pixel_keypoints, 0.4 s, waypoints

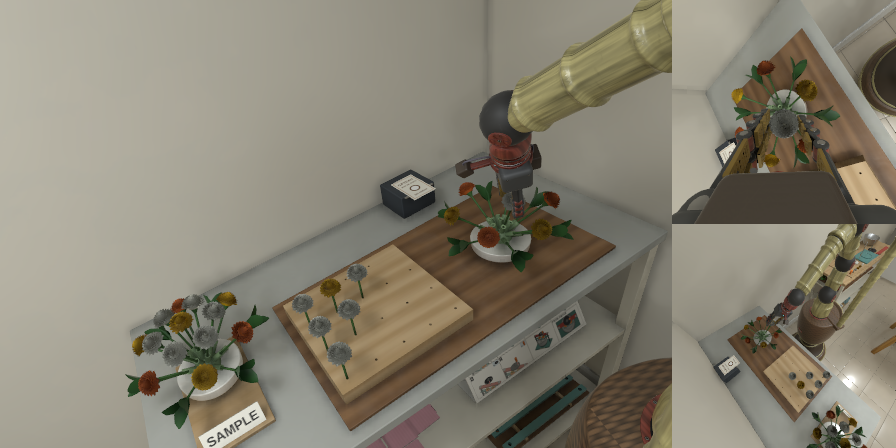R 367 -50 877, 38 40 83, 8 88 -46, 43. Base. Camera 761, -20 -78 -59

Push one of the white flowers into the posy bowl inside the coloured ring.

R673420505671448502679480507 B501499500
